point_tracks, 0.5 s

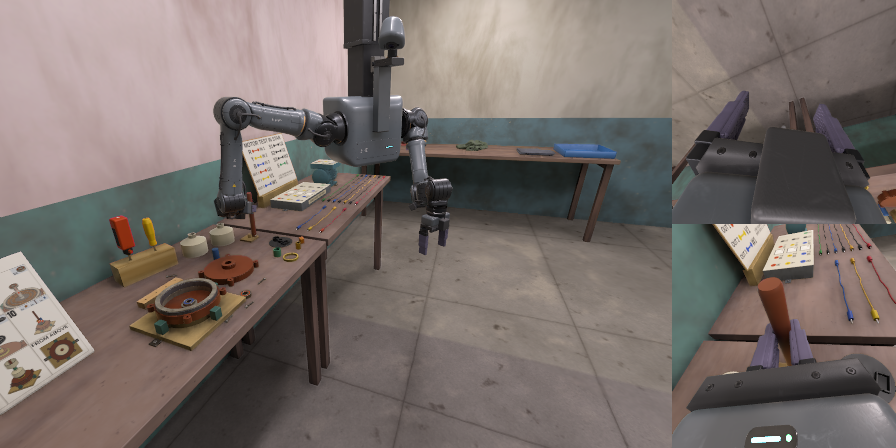R -366 -66 1337, 17 -1 99, 98 5 -17, 20. L 343 80 1103, 3 93 38, -81 24 -53, 94. Base. Camera 1374, -3 -92 -38
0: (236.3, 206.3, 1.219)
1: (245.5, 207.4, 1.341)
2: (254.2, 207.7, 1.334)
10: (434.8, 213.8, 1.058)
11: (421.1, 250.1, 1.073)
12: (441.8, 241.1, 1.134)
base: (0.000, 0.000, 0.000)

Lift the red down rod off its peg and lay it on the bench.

0: (234.3, 193.5, 1.197)
1: (243.2, 196.2, 1.317)
2: (247.8, 196.2, 1.315)
10: (434.9, 213.7, 1.058)
11: (421.1, 250.1, 1.073)
12: (441.8, 241.1, 1.134)
